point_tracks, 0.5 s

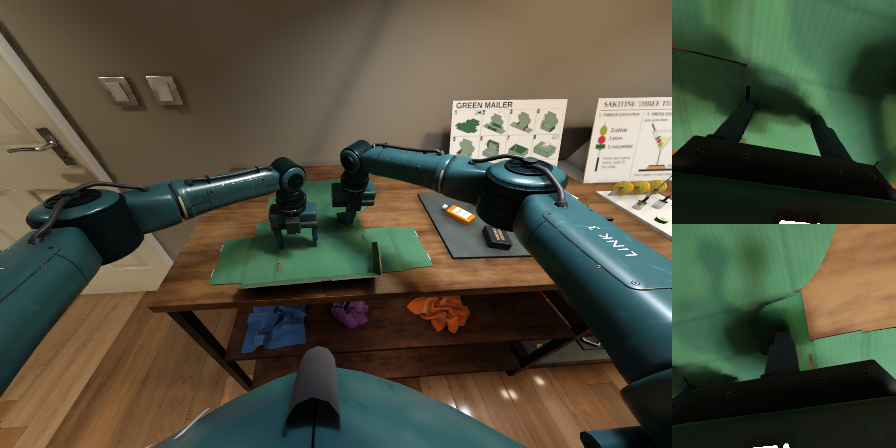R 41 -16 664, -3 65 76, 100 -5 8, 0. L -103 52 613, 0 75 67, 100 -6 7, 80. Base. Camera 459, 0 -75 -66
0: (352.7, 186.5, 0.572)
1: (345.6, 217.9, 0.663)
2: (352.3, 217.6, 0.664)
10: (291.7, 207.2, 0.533)
11: (315.6, 240.7, 0.616)
12: (278.7, 243.3, 0.609)
base: (0.000, 0.000, 0.000)

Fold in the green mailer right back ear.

0: (349.3, 186.7, 0.569)
1: (340.2, 220.2, 0.654)
2: (353.5, 219.4, 0.657)
10: (285.0, 201.3, 0.513)
11: (302.9, 237.5, 0.595)
12: (280.3, 238.9, 0.591)
